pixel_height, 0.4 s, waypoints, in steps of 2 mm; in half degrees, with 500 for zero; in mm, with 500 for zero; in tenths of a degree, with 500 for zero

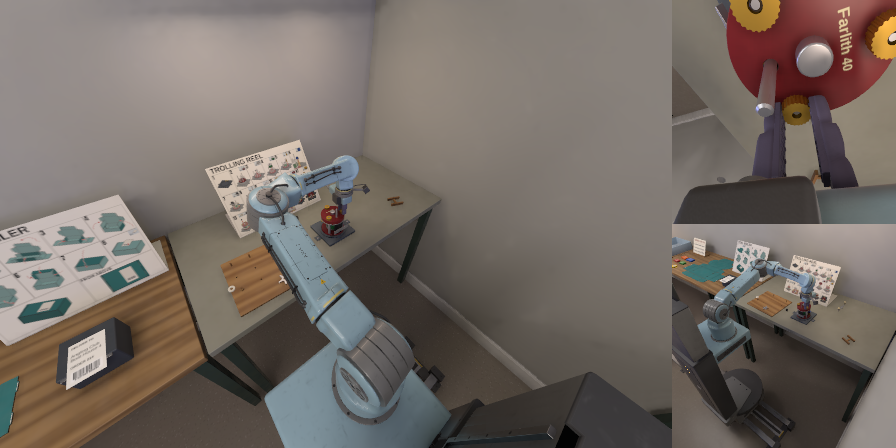R 30 597 687, 0 100 0, -53 0 85, 18. Base. Camera 1512, 0 70 72, 100 0 0

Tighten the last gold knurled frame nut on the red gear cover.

R343210457500498500515 B500500500
